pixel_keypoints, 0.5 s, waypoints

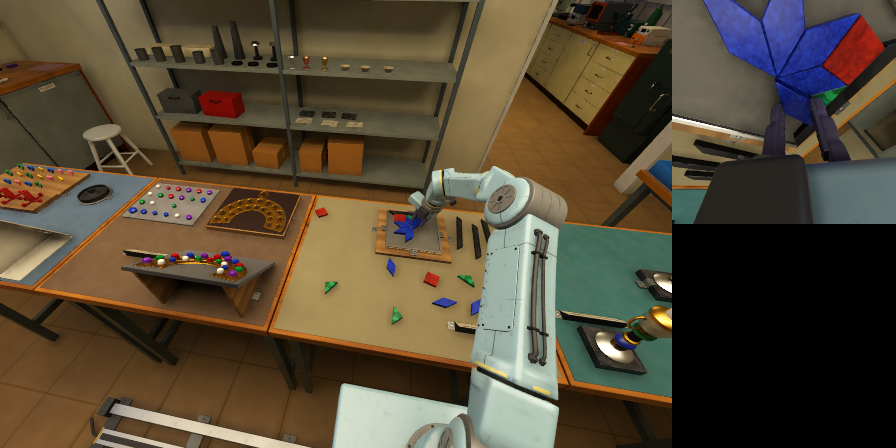R 307 -5 940, -10 60 79, -57 -69 45, 27. Base. Camera 703, 0 -71 -71

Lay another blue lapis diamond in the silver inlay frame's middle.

R596464504589506500577489507 B500500500
